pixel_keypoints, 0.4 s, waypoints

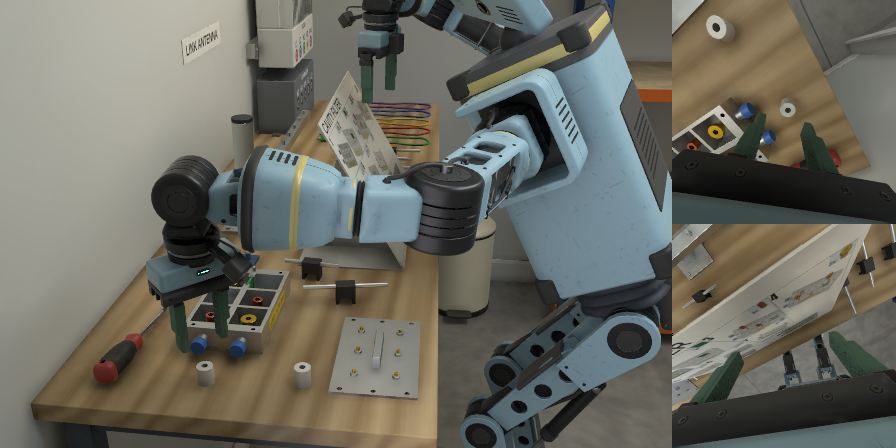R 87 -270 1415, 1 91 41, 43 -37 82, 110. L -178 147 934, 1 90 43, -81 26 -53, 46. Base. Camera 1468, -1 -91 -41

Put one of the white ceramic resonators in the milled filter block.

R543209500 L356549495341680494386656494 B500500500
